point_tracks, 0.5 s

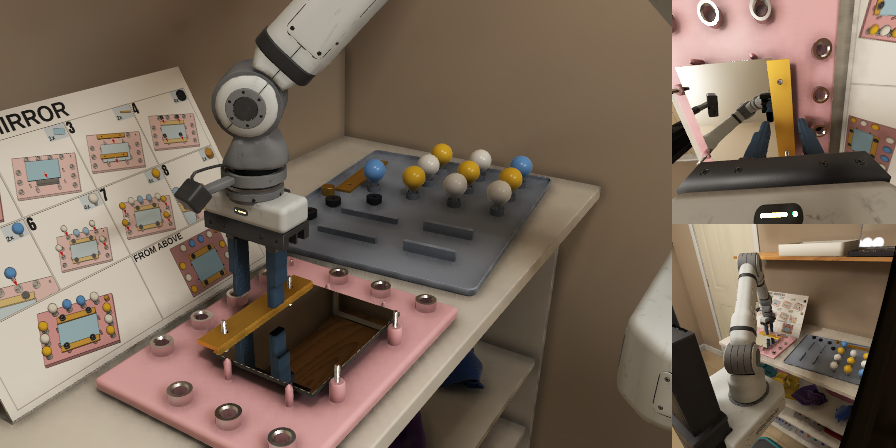R -89 75 816, -1 91 42, -84 -24 49, 39. Base. Camera 475, 0 -91 -41
0: (253.8, 191.7, 0.766)
1: (278.1, 295.7, 0.801)
2: (237.8, 281.3, 0.830)
base: (0.000, 0.000, 0.000)

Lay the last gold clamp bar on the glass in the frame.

0: (274.0, 136.3, 0.813)
1: (296.8, 236.9, 0.848)
2: (256.3, 225.1, 0.877)
